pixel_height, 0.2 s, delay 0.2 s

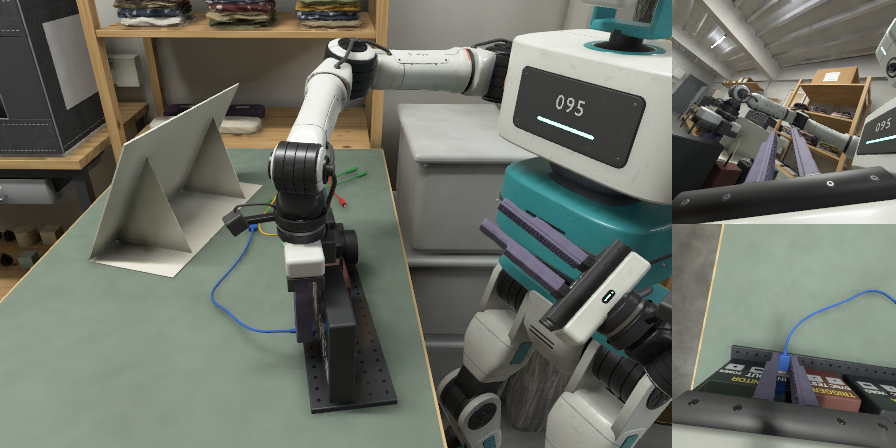R -46 494 538, -1 100 0, -15 0 99, 19. L 214 307 539, -70 -39 60, 70 -56 45, 26. Base. Camera 549, 0 51 86, 100 -1 0

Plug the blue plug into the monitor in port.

R308325056500500500481 L498218243 B500500500
